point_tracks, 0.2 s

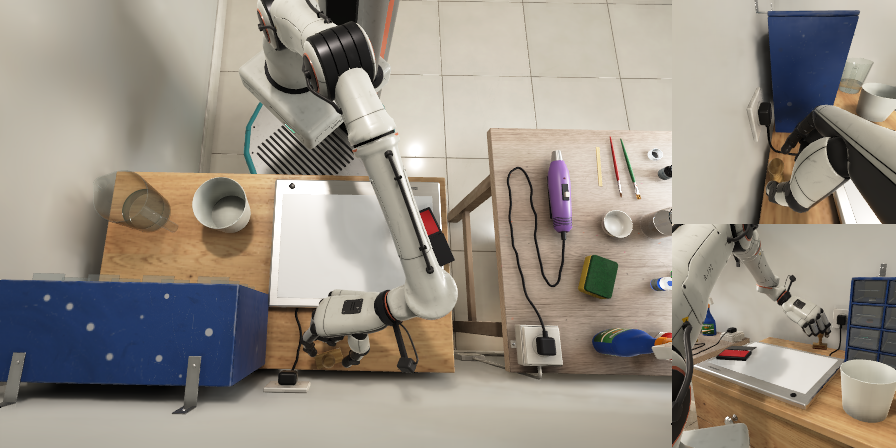R -13 282 824, -16 72 68, -96 -27 6, 33, tips 21 28 177, 21 105 178, 9 62 105, -14 57 94, -31 55 85. Camera 944, 0 -24 -97
0: (338.3, 324.0, 0.743)
1: (341.1, 357.9, 0.823)
2: (317.2, 350.7, 0.826)
3: (0.021, 0.028, 0.177)
4: (0.021, 0.105, 0.178)
5: (0.009, 0.062, 0.105)
6: (-0.014, 0.057, 0.094)
7: (-0.031, 0.055, 0.085)

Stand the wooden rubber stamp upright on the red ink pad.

0: (336.9, 327.5, 0.746)
1: (339.9, 361.3, 0.825)
2: (316.0, 354.1, 0.828)
3: (0.021, 0.029, 0.177)
7: (-0.030, 0.055, 0.084)
